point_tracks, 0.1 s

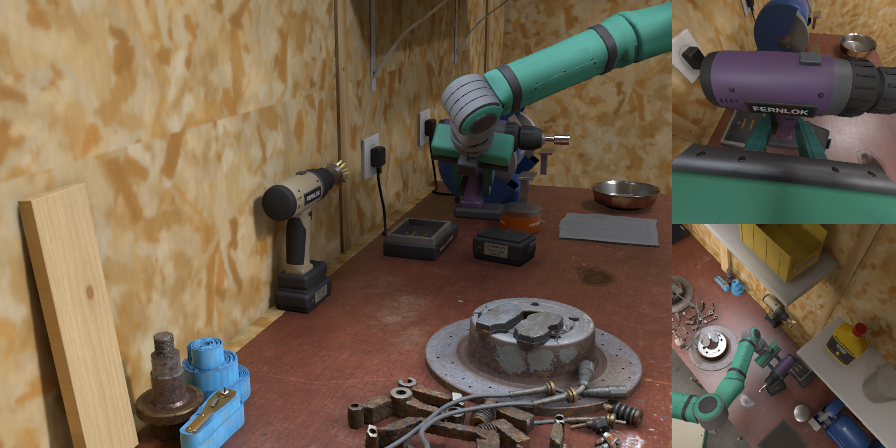R 252 -70 1405, 17 40 90, 94 19 -27, 38. Camera 1375, -3 -96 -28
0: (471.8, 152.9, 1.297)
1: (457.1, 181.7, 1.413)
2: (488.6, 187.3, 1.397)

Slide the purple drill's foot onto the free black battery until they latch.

0: (469.8, 155.7, 1.323)
1: (477.2, 185.5, 1.430)
2: (487.4, 187.9, 1.420)
